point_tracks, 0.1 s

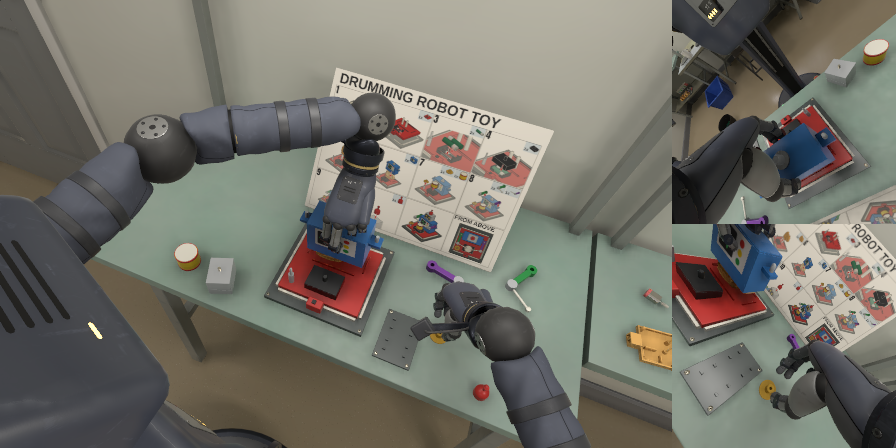R 195 177 805, -5 60 80, 0 -80 60, 28, tips 15 26 124, 24 68 126, 6 69 125, -10 40 66, -22 39 60. L 10 5 828, 5 44 90, 38 -84 39, 53, tips 15 -12 124, 24 -81 125, 6 -81 125, -10 -42 56, -22 -42 51. Base. Camera 1591, 5 -60 -80
0: (462.5, 290.0, 0.709)
1: (446.1, 334.9, 0.791)
2: (442.1, 310.0, 0.820)
3: (0.015, 0.026, 0.124)
4: (0.024, 0.068, 0.126)
5: (0.006, 0.069, 0.125)
6: (-0.010, 0.040, 0.066)
7: (-0.022, 0.039, 0.060)
10: (338.0, 193.1, 0.720)
11: (348.1, 209.1, 0.842)
12: (333.0, 242.8, 0.814)
13: (0.015, -0.012, 0.124)
14: (0.024, -0.081, 0.125)
15: (0.006, -0.081, 0.125)
16: (-0.010, -0.042, 0.056)
17: (-0.022, -0.042, 0.051)
base: (0.000, 0.000, 0.000)

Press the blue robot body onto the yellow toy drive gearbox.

0: (462.4, 290.1, 0.709)
1: (446.1, 335.1, 0.791)
2: (442.1, 309.9, 0.820)
3: (0.015, 0.025, 0.124)
7: (-0.021, 0.039, 0.059)
10: (336.9, 199.2, 0.732)
11: (345.6, 217.4, 0.851)
12: (333.8, 244.0, 0.828)
13: (0.017, -0.044, 0.117)
14: (0.023, -0.063, 0.122)
15: (0.006, -0.064, 0.121)
16: (-0.010, -0.042, 0.057)
17: (-0.021, -0.042, 0.051)
